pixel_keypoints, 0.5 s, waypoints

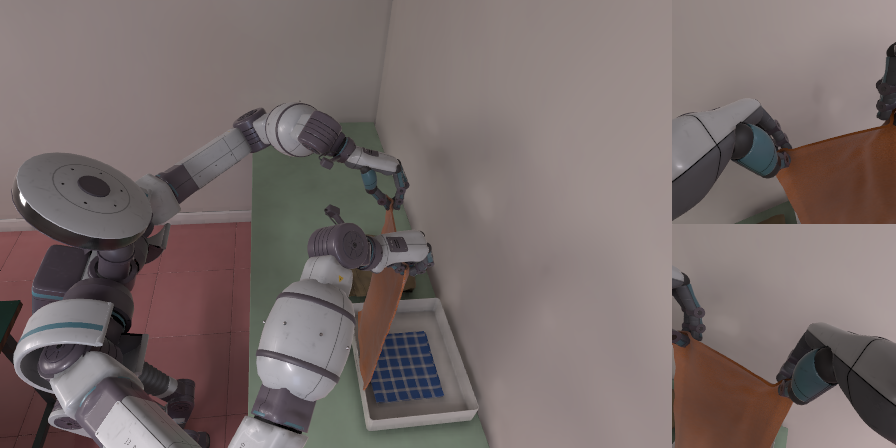R 159 90 971, 23 45 86, 95 -29 -10, 0, tips 15 45 153, 27 61 154, 6 64 155. L 138 -53 1119, 29 82 49, -96 28 10, 0, tips 21 -53 151, 30 -72 155, 6 -69 154. Base. Camera 1371, 6 -72 -69

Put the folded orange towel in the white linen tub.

R562525497564560498573556497t509526490i502483492m501491495 L538404498547468498555465498t503482493i499516493m500507497 B517499500
